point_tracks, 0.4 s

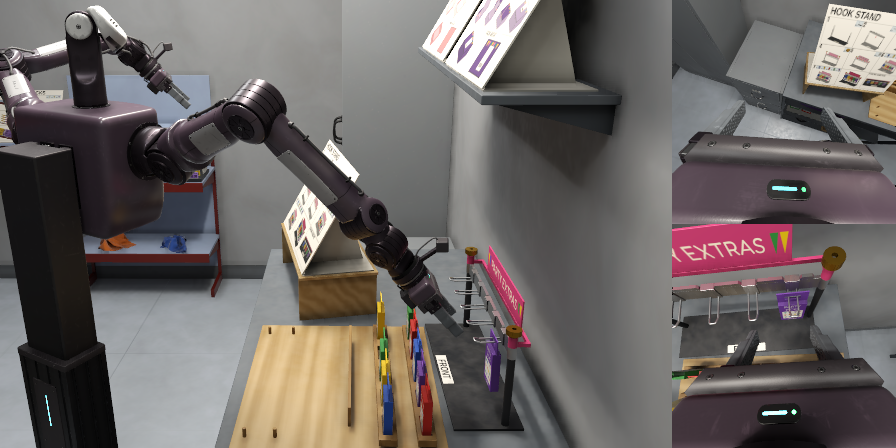R 235 193 1324, 66 71 25, 0 33 -94, 74. L -463 -378 2020, 68 62 39, 23 33 -92, 110. Base. Camera 827, 0 -94 -33
0: (414.1, 277.6, 1.294)
1: (447.6, 308.1, 1.368)
2: (455.4, 330.0, 1.280)
10: (153.8, 72.5, 1.973)
11: (185.0, 103.5, 1.961)
12: (184.0, 97.0, 2.080)
base: (0.000, 0.000, 0.000)

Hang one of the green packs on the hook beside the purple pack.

0: (368.3, 278.0, 1.342)
1: (403.3, 307.6, 1.415)
2: (407.3, 328.7, 1.327)
10: (153.4, 72.6, 1.973)
11: (184.6, 103.6, 1.961)
12: (183.6, 97.1, 2.080)
